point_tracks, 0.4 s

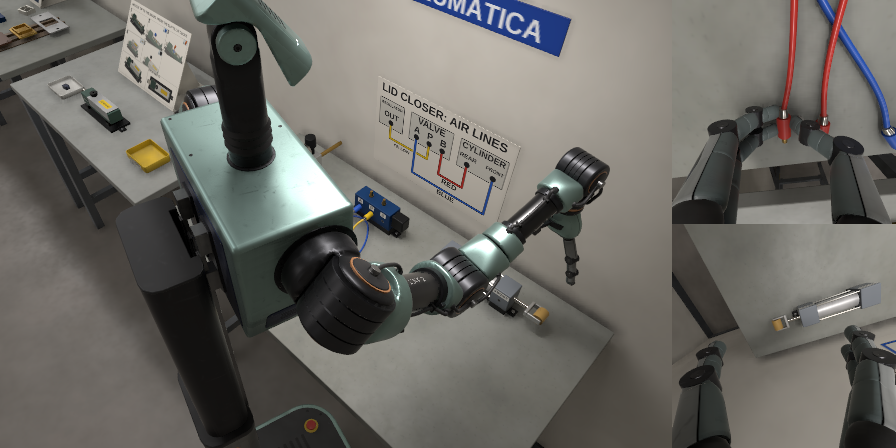R 451 65 1130, 1 69 73, -48 -63 60, 126, tips 0 -75 146, 12 74 147, -12 74 147. L -294 -147 1730, 1 69 73, -84 40 -37, 8, tips 0 13 144, 12 -11 146, -12 -12 146. Base. Camera 1173, -1 -68 -73
0: (561.3, 214.3, 1.043)
1: (569.7, 276.9, 1.086)
2: (520.6, 231.4, 1.174)
3: (0.000, -0.075, 0.146)
4: (0.012, 0.074, 0.147)
5: (-0.012, 0.074, 0.147)
10: (240.8, 149.8, 1.642)
11: (242.0, 180.1, 1.724)
12: (249.7, 176.9, 1.735)
13: (0.000, 0.013, 0.144)
14: (0.012, -0.011, 0.146)
15: (-0.012, -0.012, 0.146)
base: (0.000, 0.000, 0.000)

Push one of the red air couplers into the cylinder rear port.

0: (561.4, 214.4, 1.043)
1: (569.8, 276.9, 1.086)
2: (520.7, 231.4, 1.174)
10: (241.1, 148.1, 1.634)
11: (243.0, 177.4, 1.720)
12: (248.5, 175.2, 1.727)
13: (0.000, -0.014, 0.129)
14: (0.012, 0.009, 0.136)
15: (-0.012, 0.010, 0.136)
